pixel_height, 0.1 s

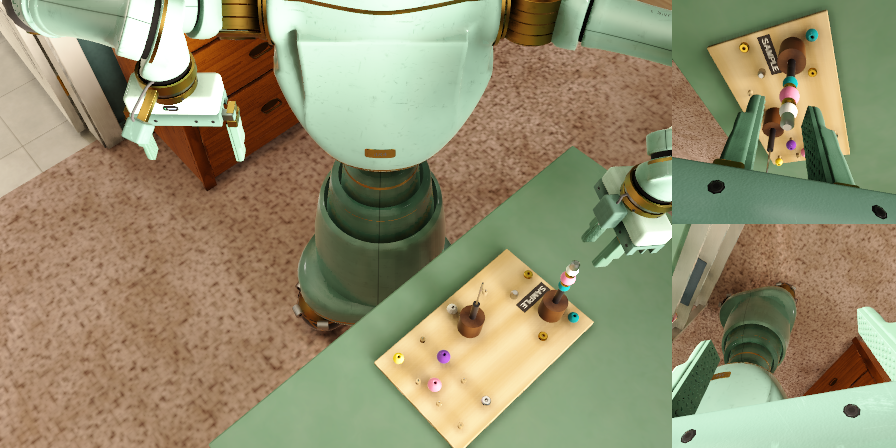R -222 670 553, 0 100 0, -100 0 6, 110. L 336 822 474, -21 98 -2, 18 1 -98, 31. Camera 1020, -4 84 54, 100 5 0

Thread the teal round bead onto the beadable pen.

R194149350500500500500 L601275154499535506500
